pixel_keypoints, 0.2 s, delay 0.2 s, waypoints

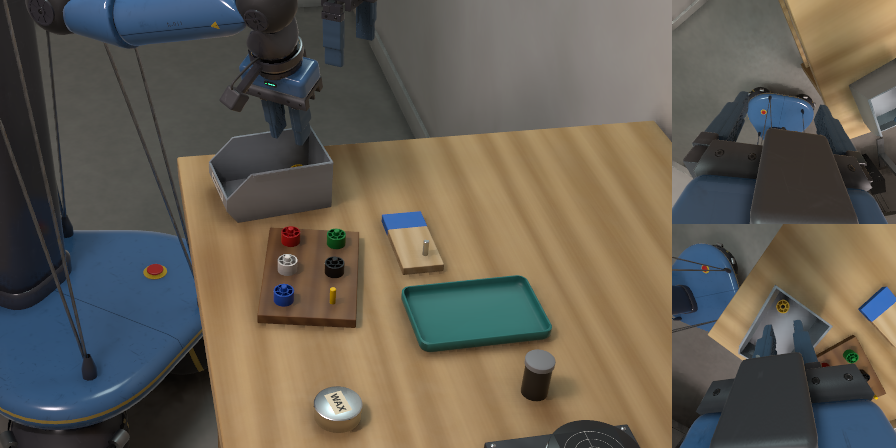R -63 -130 1532, 9 63 77, 89 29 -34, 27. L 21 -270 1680, 0 83 56, -45 50 -74, 94. Camera 902, 4 -81 -59

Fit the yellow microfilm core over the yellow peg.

R442261503439349503469363503 L513129499496253500529210500
